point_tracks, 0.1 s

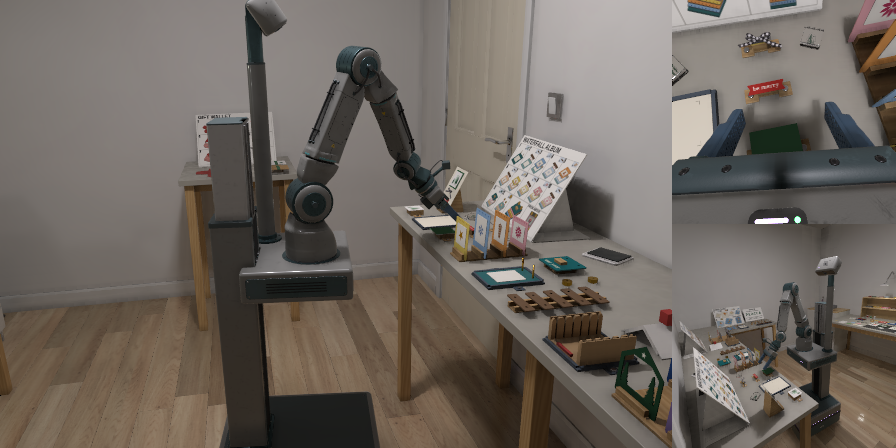R 371 -26 1747, 70 67 24, 5 29 -96, 87. Base. Camera 564, -3 -96 -29
0: (428.7, 188.2, 1.718)
1: (449.7, 210.1, 1.799)
2: (458.5, 219.6, 1.696)
base: (0.000, 0.000, 0.000)

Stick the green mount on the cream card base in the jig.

0: (419.5, 192.0, 1.721)
1: (437.2, 214.3, 1.809)
2: (448.8, 223.7, 1.708)
